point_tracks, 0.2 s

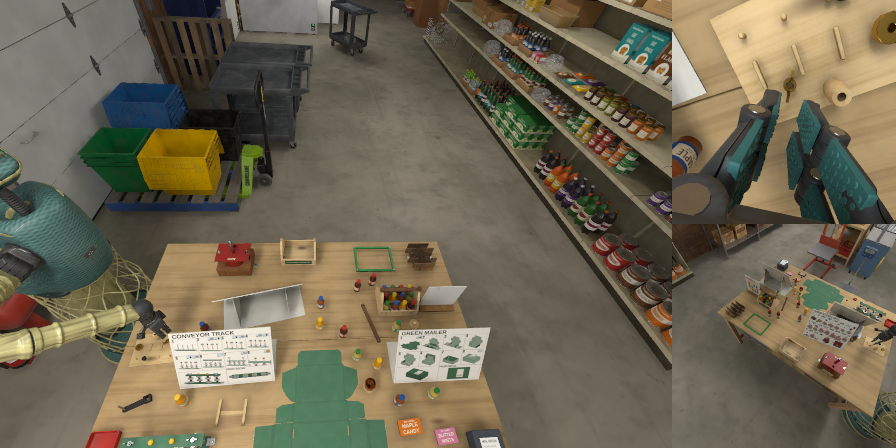R -814 505 1369, -5 66 75, -85 -43 31, 18. Base. Camera 1518, 6 -66 -75
0: (151.3, 320.0, 1.279)
1: (164.8, 332.5, 1.363)
2: (159.4, 328.1, 1.375)
base: (0.000, 0.000, 0.000)

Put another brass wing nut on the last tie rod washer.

0: (149.5, 323.9, 1.280)
1: (163.1, 335.9, 1.366)
2: (157.2, 332.1, 1.376)
